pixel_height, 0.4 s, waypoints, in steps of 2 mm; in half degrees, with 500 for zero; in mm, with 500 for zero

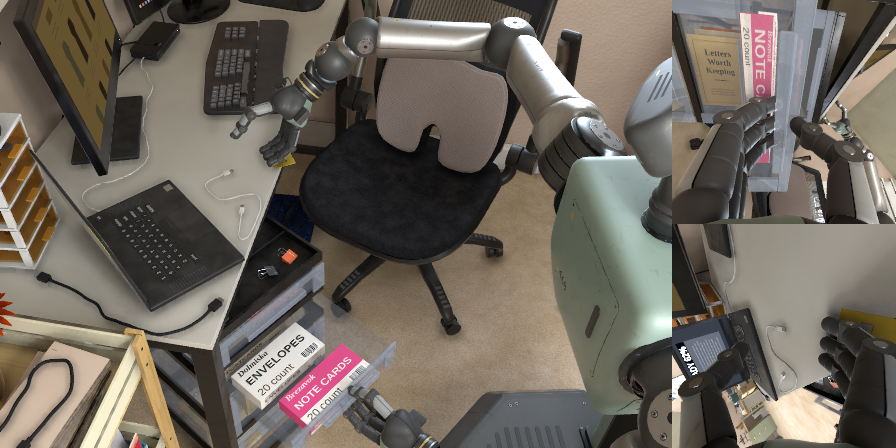R -165 904 1154, -70 64 -32, 58 77 26, 79, tips 0 -49 145, 23 48 147, 0 48 147, -23 48 147. L 40 1181 728, -75 -4 66, 3 -100 -3, 7, tips 0 16 143, 23 -9 147, 0 -9 146, -23 -8 146. Camera 1614, 0 70 71, 100 0 0

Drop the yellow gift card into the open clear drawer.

R265139359498515506471t500513500i500483500m500483500r500483500 L354396215497500497493t500479490i500514493m500512495r500514493
